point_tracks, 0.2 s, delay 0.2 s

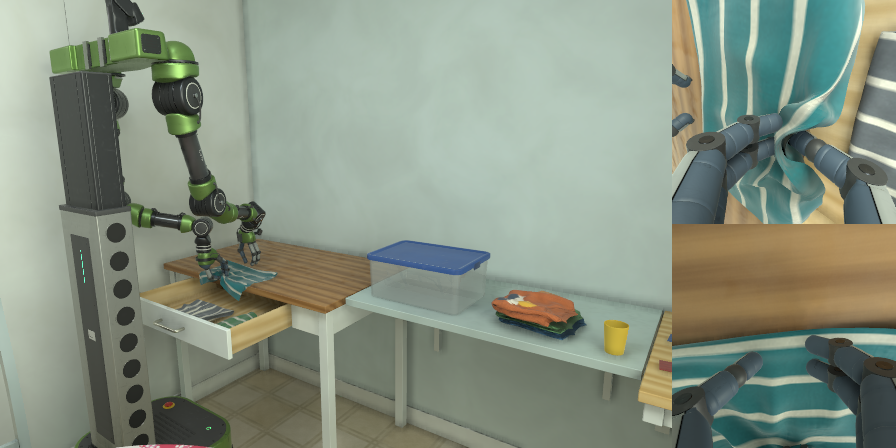R -380 162 2152, 9 97 25, 78 9 -62, 37, tips 0 -28 146, 12 27 147, -12 27 147. L -473 213 2039, 39 68 62, -48 73 -49, 5, tips 0 12 144, 12 -10 146, -12 -10 145. Base. Camera 1400, -2 -98 -20
0: (245.1, 233.7, 2.123)
1: (244.4, 258.9, 2.170)
2: (253.1, 260.7, 2.134)
3: (0.000, -0.028, 0.146)
4: (0.012, 0.027, 0.147)
5: (-0.012, 0.027, 0.147)
10: (205.5, 255.9, 1.964)
11: (219.8, 276.5, 2.032)
12: (223.4, 271.8, 2.045)
13: (0.000, 0.012, 0.144)
14: (0.012, -0.010, 0.146)
15: (-0.012, -0.010, 0.145)
base: (0.000, 0.000, 0.000)

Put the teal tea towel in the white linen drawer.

0: (244.5, 234.6, 2.122)
1: (243.5, 260.0, 2.169)
2: (252.3, 261.7, 2.133)
10: (205.8, 255.6, 1.965)
11: (220.5, 275.8, 2.034)
12: (223.3, 272.0, 2.044)
13: (0.000, 0.009, 0.143)
14: (0.012, -0.008, 0.146)
15: (-0.012, -0.009, 0.145)
